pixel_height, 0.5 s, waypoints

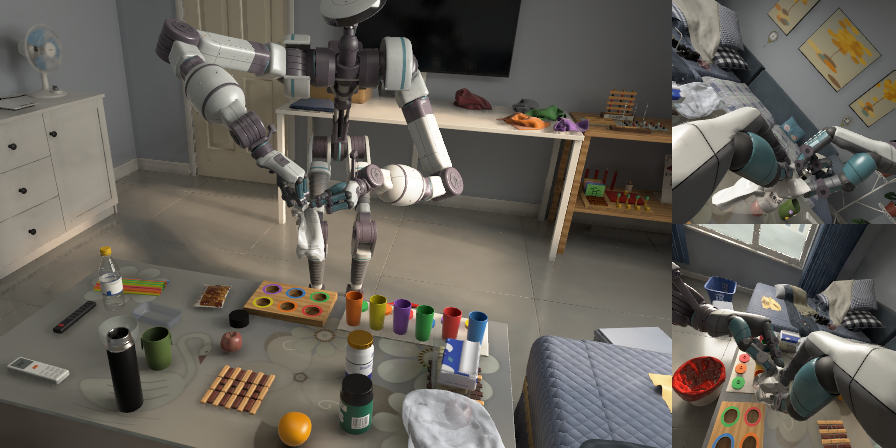R -104 570 1410, 12 98 17, 82 0 -57, 3, tips 22 41 153, 24 74 155, 9 54 93. L -46 574 1418, -92 17 -36, -36 1 93, 0, tips 22 -49 154, 25 -67 156, 9 -56 79. Camera 967, 1 41 91, 100 -3 0

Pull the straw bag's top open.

R295203395500500500497t500507500i501491500m500500500 L314203392t503464483i506536482m500500500
